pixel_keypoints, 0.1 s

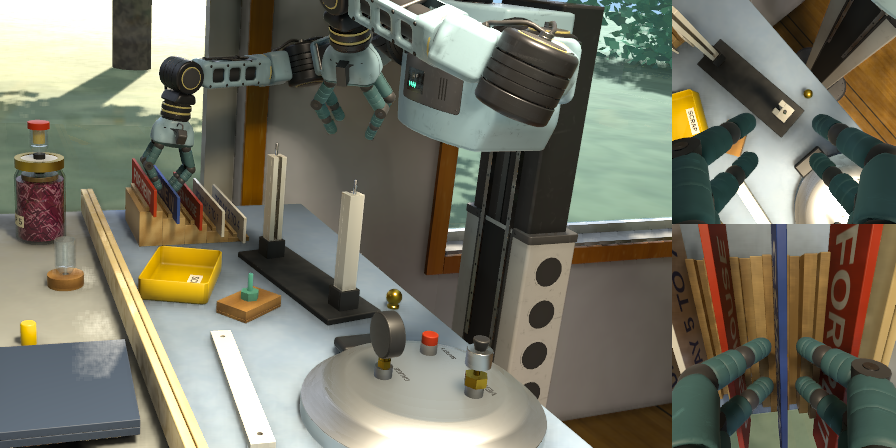R -348 -85 1673, -20 95 25, -91 -8 -42, 19, tips 19 -18 131, 19 17 131, -19 18 131, -19 -17 131. L 28 -155 1248, 5 75 66, 95 17 -27, 43, tips 18 30 131, 19 -30 131, -19 -30 131, -19 30 131. Base. Camera 556, 8 -95 -30

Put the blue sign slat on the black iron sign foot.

R335350499337437499323436502t500505500i500495500m500495500r500504500 L514242500538351499497342500t500501500i500500500m500500500r500501500
